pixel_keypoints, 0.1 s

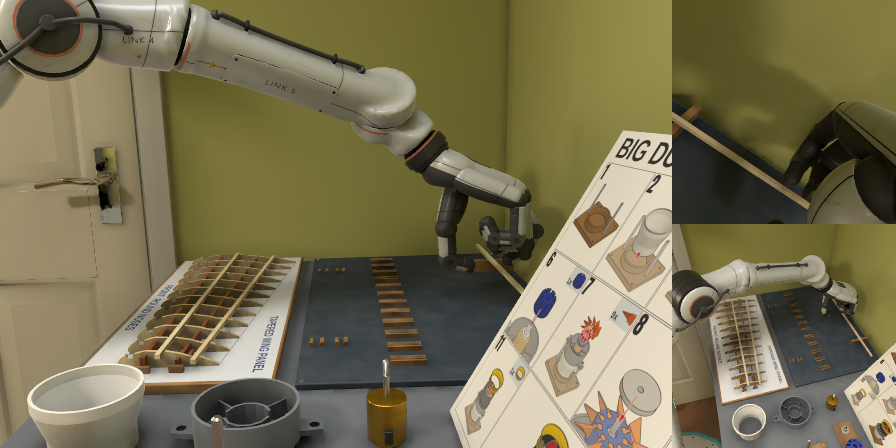R 230 68 886, 13 97 19, 99 -13 -3, 23, tips 23 32 156, 25 92 156, 9 62 105, -14 57 94, -30 56 84. Base. Camera 288, -3 -98 -19

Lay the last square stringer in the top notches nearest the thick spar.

R647449502645572500666567501t500509499i500495500m501500500r500501499l500501499
